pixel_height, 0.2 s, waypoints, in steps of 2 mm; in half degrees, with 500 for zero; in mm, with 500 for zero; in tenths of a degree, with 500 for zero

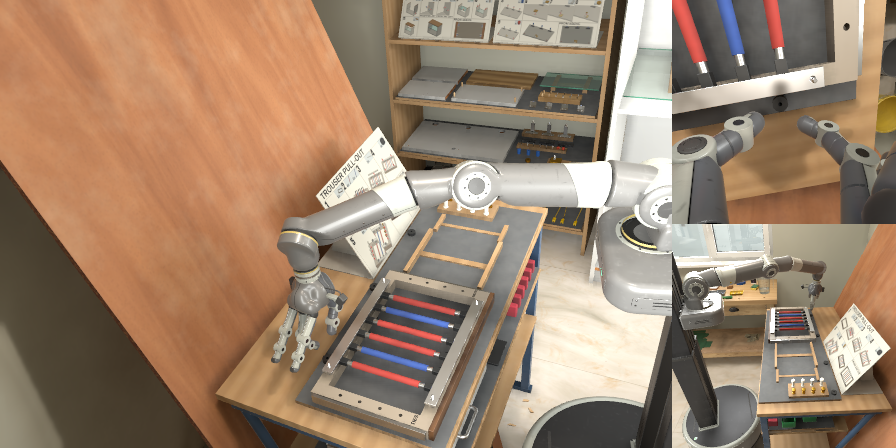R -172 1094 1090, 4 99 -11, -64 -5 -77, 36, tips 0 -34 176, 30 124 158, 0 25 178, -30 125 157. Base. Camera 2060, -7 58 81, 99 12 0

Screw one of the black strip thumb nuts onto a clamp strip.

R321336481500500500492t500507499i500499500m500496499r500499501
